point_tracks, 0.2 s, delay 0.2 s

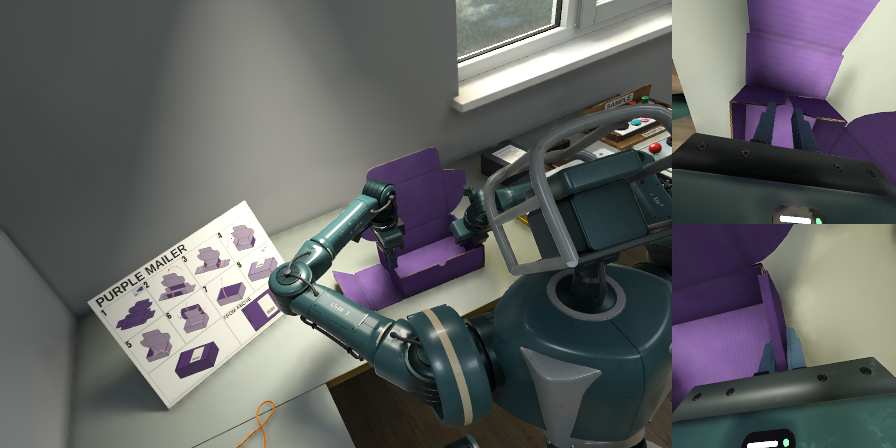R 348 45 1259, 2 42 91, 93 -34 14, 9. L 139 91 1181, 20 76 61, -29 -55 78, 23. Base. Camera 1698, -19 -77 -61
0: (474.9, 220.8, 1.150)
1: (458.8, 241.5, 1.257)
2: (468.3, 237.8, 1.261)
10: (383.2, 222.8, 1.108)
11: (386.4, 253.9, 1.198)
12: (393.0, 264.3, 1.164)
base: (0.000, 0.000, 0.000)

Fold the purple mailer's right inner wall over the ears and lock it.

0: (474.8, 226.8, 1.163)
1: (459.2, 246.9, 1.270)
2: (468.3, 243.4, 1.273)
10: (383.3, 226.4, 1.115)
11: (386.5, 256.9, 1.205)
12: (393.0, 267.3, 1.172)
